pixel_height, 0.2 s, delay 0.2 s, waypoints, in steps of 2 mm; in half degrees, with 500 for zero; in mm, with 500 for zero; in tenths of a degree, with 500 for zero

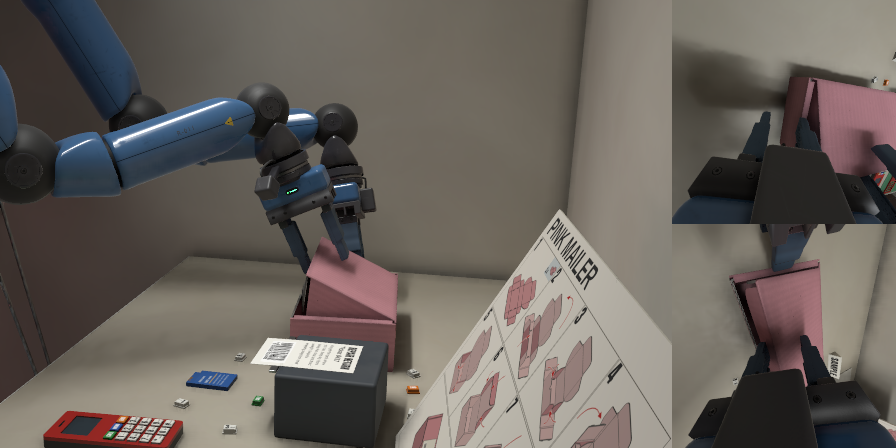R -8 316 1084, 40 91 -4, 91 -41 -9, 46. L 40 361 1206, 17 93 -33, -12 -32 -94, 38. Base. Camera 1233, 1 24 97, 100 -3 0

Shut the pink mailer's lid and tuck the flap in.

R318265452500500502499 L354266433501501500499 B500500500
